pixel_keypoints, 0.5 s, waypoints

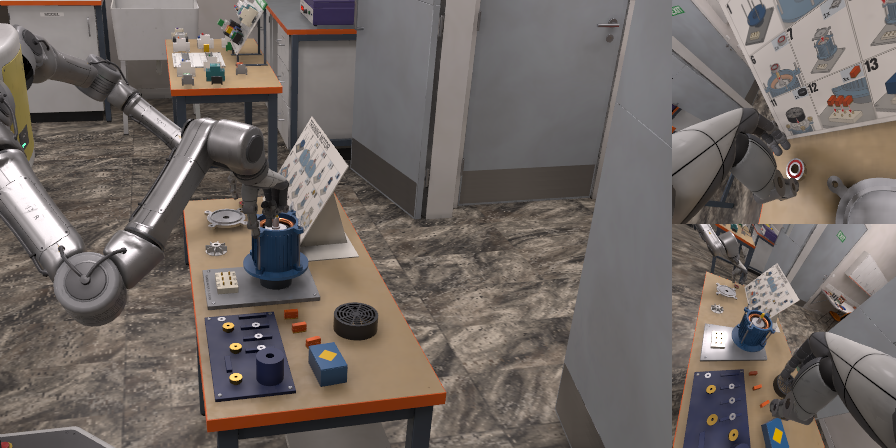R -146 3 1511, -4 90 43, 44 -37 82, 21, tips 14 25 134, 16 77 135, 7 47 80, -11 44 71. L -277 -94 2321, -4 90 43, -74 26 -62, 44, tips 14 -21 134, 25 -81 135, 7 -80 135, -11 -43 71. Base. Camera 963, 4 -90 -43

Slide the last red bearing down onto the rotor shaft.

R426416500419508498432495501t501500499i500500500m500500500r500500500 L408410505402468507416462504t500501500i500500500m500500500r500500500 B500500500
